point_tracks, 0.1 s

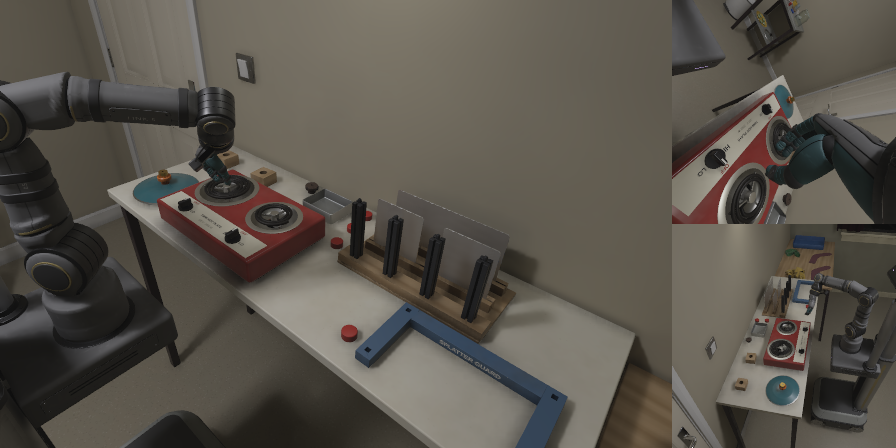R -245 -98 887, 24 66 72, -73 -36 58, 23, tips 13 22 104, 17 58 106, 4 57 105. Base. Camera 1543, 2 -83 -56
0: (194.6, 132.2, 0.802)
1: (227.0, 180.6, 0.875)
2: (215.7, 174.7, 0.900)
3: (0.013, 0.022, 0.104)
4: (0.017, 0.058, 0.106)
5: (0.004, 0.057, 0.105)
base: (0.000, 0.000, 0.000)

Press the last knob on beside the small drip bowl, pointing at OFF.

0: (195.3, 132.8, 0.802)
1: (227.6, 181.1, 0.876)
2: (216.3, 175.2, 0.900)
3: (0.012, 0.022, 0.104)
